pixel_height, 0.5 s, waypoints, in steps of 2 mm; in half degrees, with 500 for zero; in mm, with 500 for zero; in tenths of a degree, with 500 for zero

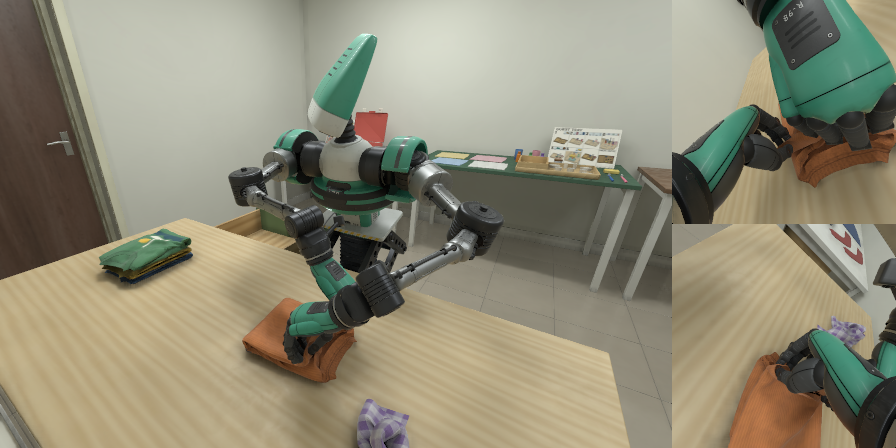R 3 444 555, -12 99 9, 79 15 -59, 0, tips 16 44 122, 21 58 126, 4 55 125, -13 51 122, -28 53 110. L -54 446 456, -14 99 6, 92 15 -36, 0, tips 17 -43 122, 22 -59 126, 5 -58 125, -13 -52 122, -28 -54 109. Base. Camera 1286, 0 38 92, 100 1 0

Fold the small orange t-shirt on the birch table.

R338316418500500500501t502513495i500488496m501497499r500500500l500500500 L309350417500500500499t500487495i499511496m500506498r500500500l500500500 B500500500
